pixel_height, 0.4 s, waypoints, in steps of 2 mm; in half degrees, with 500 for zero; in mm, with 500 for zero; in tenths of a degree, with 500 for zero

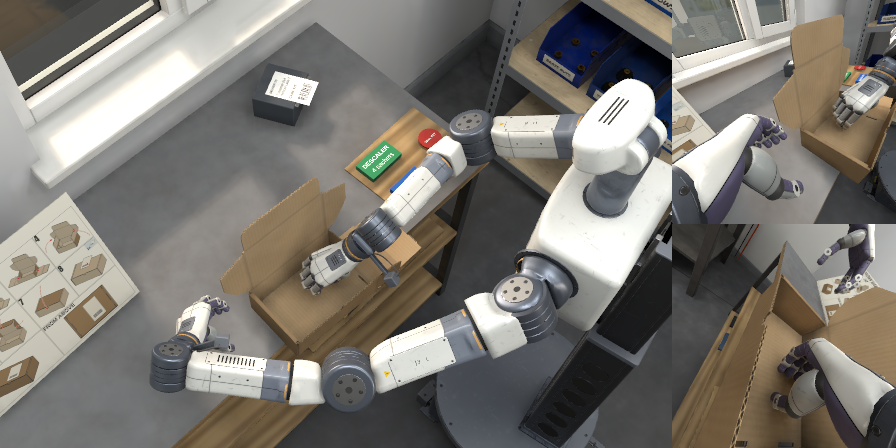R -1 1719 821, -14 98 15, -87 -4 -48, 31, tips 14 23 124, 22 69 125, 4 70 125, -12 70 121, -27 72 109. L -203 1604 667, 45 87 19, 24 9 -97, 68, tips 15 -5 125, 21 -88 125, 3 -89 125, -12 -89 121, -27 -90 109. Base. Camera 2538, 1 87 49, 100 -1 0

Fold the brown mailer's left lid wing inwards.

R324285402499500501496t510503500i500500500m500500500r500500500l500499500 L223313463501475487499t500500500i500499500m500500500r500500500l500500500 B500500500
